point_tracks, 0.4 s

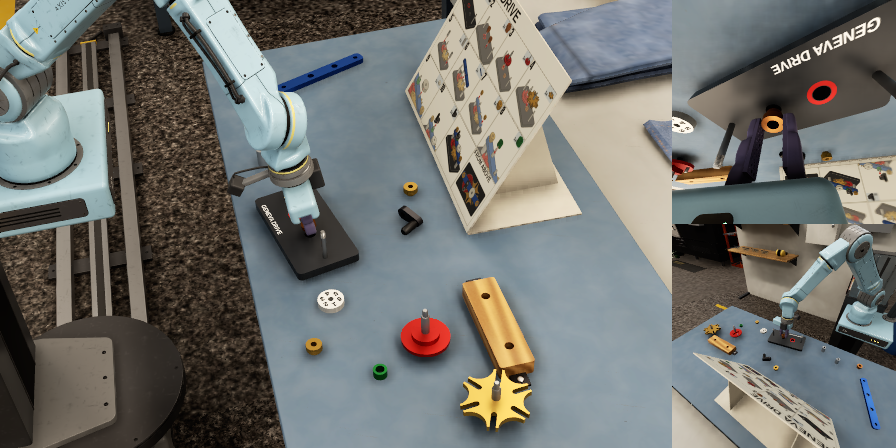R -47 -13 1562, 22 71 67, -20 -63 75, 22. Camera 1064, -7 -75 -66
0: (286.5, 157.7, 1.482)
1: (307.8, 223.3, 1.546)
2: (303.0, 206.5, 1.578)

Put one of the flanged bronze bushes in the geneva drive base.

0: (287.2, 161.2, 1.486)
1: (307.1, 221.9, 1.558)
2: (304.9, 214.0, 1.573)
